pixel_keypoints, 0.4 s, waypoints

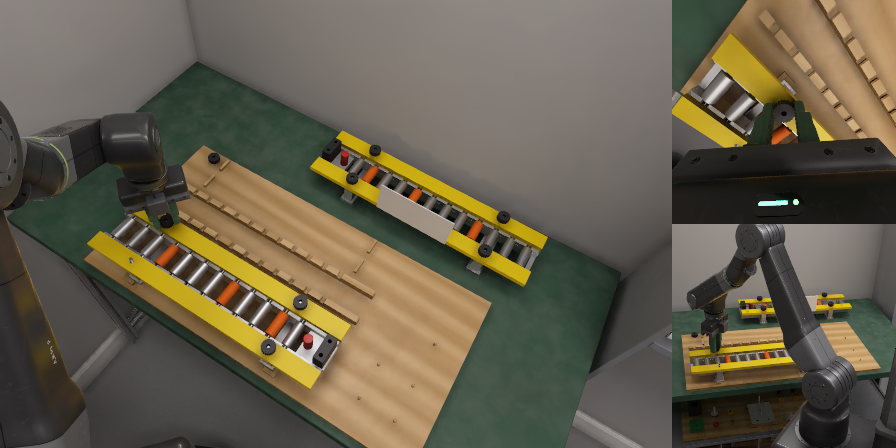R -323 -9 957, -6 54 84, 93 -27 24, 24. Base. Camera 905, 6 -54 -84

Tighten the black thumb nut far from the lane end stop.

R315434501314498499346486503 B500500500
